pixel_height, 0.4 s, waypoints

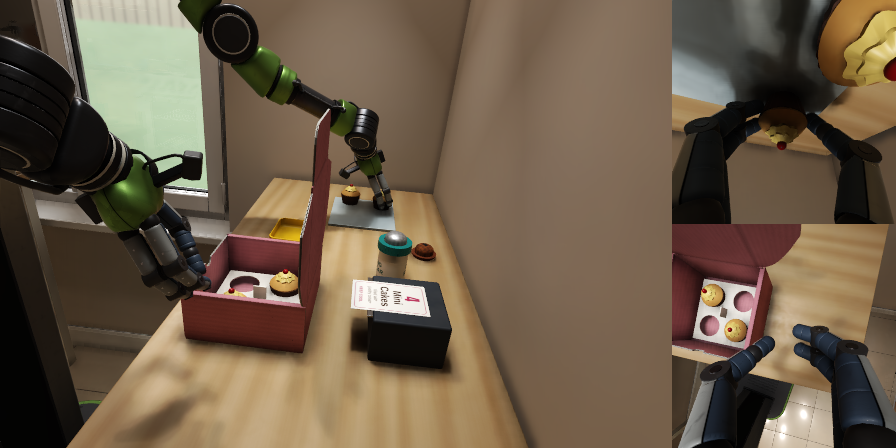R -146 255 387, 46 88 12, 19 3 -98, 20, tips 0 -19 145, 12 18 147, -12 18 147. L 157 383 1016, 42 91 7, -17 0 99, 44, tips 0 31 145, 12 -30 146, -12 -31 146. Base. Camera 418, 3 42 91, 100 -8 0

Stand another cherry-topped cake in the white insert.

R192273163500500500499t500500500i500500500m500499500 L381190060500502500485t500498500i500502500m500502500 B500500500
